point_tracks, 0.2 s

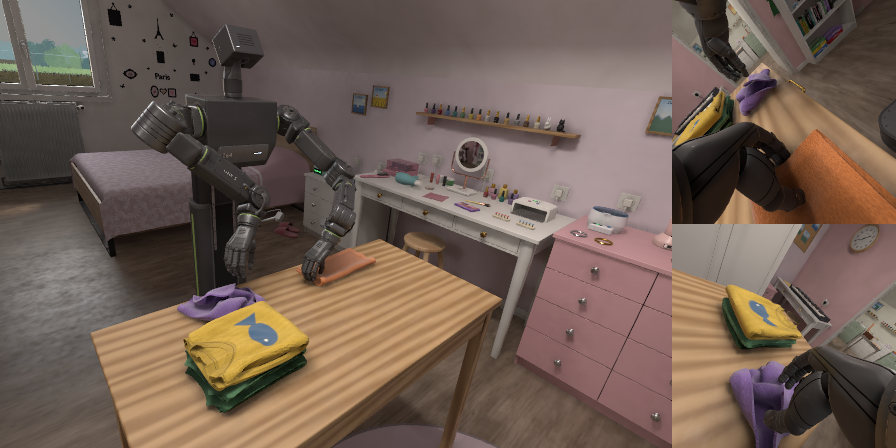R -242 124 961, -1 96 28, -22 27 -94, 36, tips 12 15 104, 17 63 105, 4 63 106, -11 64 102, -23 66 92. L -71 157 1124, -5 91 40, 75 -23 62, 39, tips 12 -13 105, 18 -64 106, 3 -64 105, -10 -64 102, -23 -66 92. Base. Camera 1387, 8 -92 -37
0: (242.9, 226.3, 0.928)
1: (250.1, 264.9, 0.987)
2: (240.6, 272.9, 0.935)
3: (0.012, 0.015, 0.104)
4: (0.017, 0.063, 0.105)
5: (0.004, 0.063, 0.106)
6: (-0.011, 0.064, 0.102)
7: (-0.023, 0.066, 0.092)
10: (313.7, 238.8, 1.076)
11: (319.9, 269.8, 1.142)
12: (305.3, 275.8, 1.106)
13: (0.012, -0.013, 0.105)
14: (0.018, -0.064, 0.106)
15: (0.003, -0.064, 0.105)
16: (-0.010, -0.064, 0.102)
17: (-0.023, -0.066, 0.092)
base: (0.000, 0.000, 0.000)

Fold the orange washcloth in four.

0: (243.0, 226.5, 0.927)
1: (250.2, 265.0, 0.987)
2: (240.7, 273.1, 0.935)
4: (0.018, 0.064, 0.105)
6: (-0.011, 0.064, 0.103)
10: (315.2, 239.2, 1.081)
11: (319.9, 270.8, 1.144)
12: (307.6, 275.7, 1.112)
13: (0.012, -0.017, 0.105)
14: (0.018, -0.057, 0.106)
15: (0.003, -0.060, 0.106)
16: (-0.010, -0.059, 0.102)
17: (-0.023, -0.062, 0.092)
